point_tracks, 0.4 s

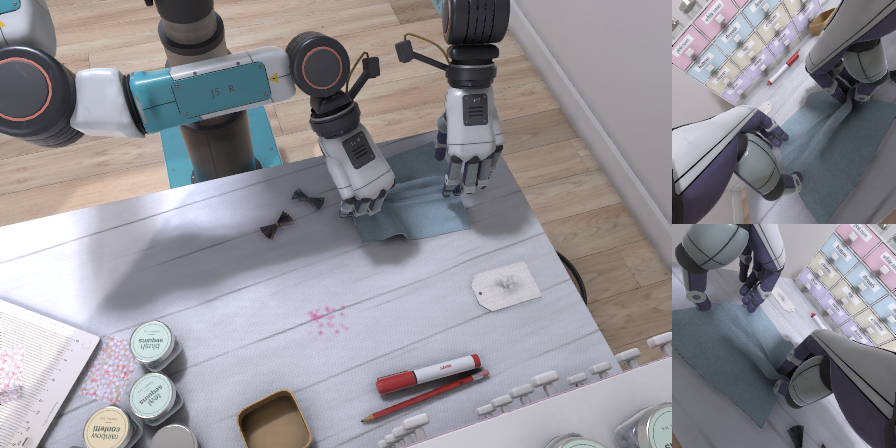R 42 -33 751, -5 49 87, 61 71 -36, 0, tips 16 40 122, 22 53 120, 4 50 123, -13 48 119, -28 50 106. L 164 -79 761, -6 48 87, -14 -87 47, 49, tips 15 -15 122, 21 -80 123, 4 -80 123, -12 -81 120, -28 -82 106. Camera 1405, 5 -48 -88
0: (372.9, 150.7, 0.646)
1: (359.6, 195.6, 0.755)
2: (368.1, 205.0, 0.748)
3: (0.016, 0.040, 0.122)
4: (0.022, 0.053, 0.120)
5: (0.004, 0.050, 0.123)
6: (-0.013, 0.048, 0.119)
7: (-0.028, 0.050, 0.106)
10: (468.0, 116.8, 0.656)
11: (439.7, 151.5, 0.778)
12: (450.9, 189.7, 0.745)
13: (0.015, -0.015, 0.122)
14: (0.021, -0.080, 0.123)
15: (0.004, -0.080, 0.123)
16: (-0.012, -0.081, 0.120)
17: (-0.028, -0.082, 0.106)

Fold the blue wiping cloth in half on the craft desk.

0: (372.0, 152.7, 0.649)
1: (358.7, 197.0, 0.758)
2: (367.1, 206.4, 0.750)
3: (0.017, 0.058, 0.114)
4: (0.020, 0.043, 0.116)
5: (0.005, 0.044, 0.120)
7: (-0.028, 0.050, 0.107)
10: (463.7, 124.6, 0.668)
11: (437.0, 157.0, 0.789)
12: (448.4, 195.3, 0.757)
